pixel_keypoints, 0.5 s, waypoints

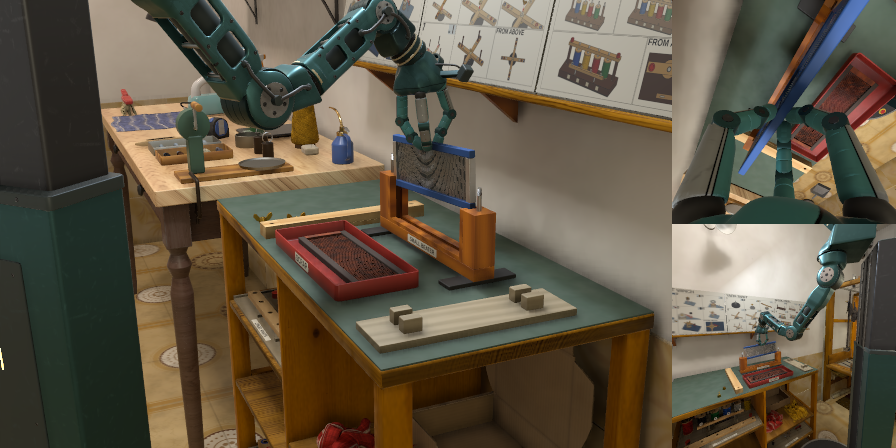R 162 -144 1386, 15 94 30, -91 25 -32, 10, tips 0 -18 152, 9 5 149, -10 6 149. Base. Camera 481, -3 -96 -29

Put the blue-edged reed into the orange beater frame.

R583304499596400502586404504t500512494i493496496m507496496 B500500500
